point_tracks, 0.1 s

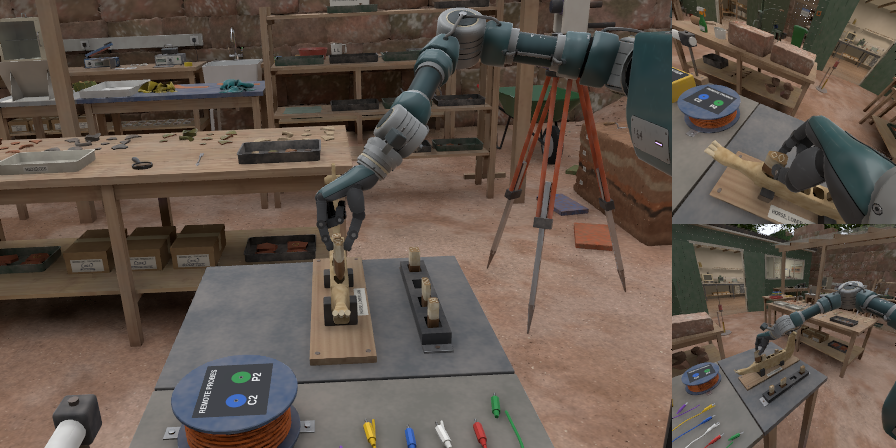R 3 32 1020, -2 100 1, -100 -2 -1, 6, tips 16 31 124, 16 59 125, 7 45 62, -10 42 56, -22 42 51. Base. Camera 558, -4 -94 -35
0: (338.4, 171.5, 1.019)
1: (344.3, 241.9, 1.020)
2: (329.0, 241.6, 1.019)
3: (0.016, 0.031, 0.124)
4: (0.016, 0.059, 0.125)
5: (0.007, 0.045, 0.062)
6: (-0.010, 0.042, 0.056)
7: (-0.022, 0.042, 0.051)
base: (0.000, 0.000, 0.000)

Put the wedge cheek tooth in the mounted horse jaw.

0: (338.8, 174.3, 1.023)
1: (342.1, 244.5, 1.023)
2: (330.4, 244.1, 1.023)
3: (0.017, 0.042, 0.121)
4: (0.017, 0.050, 0.122)
6: (-0.010, 0.042, 0.057)
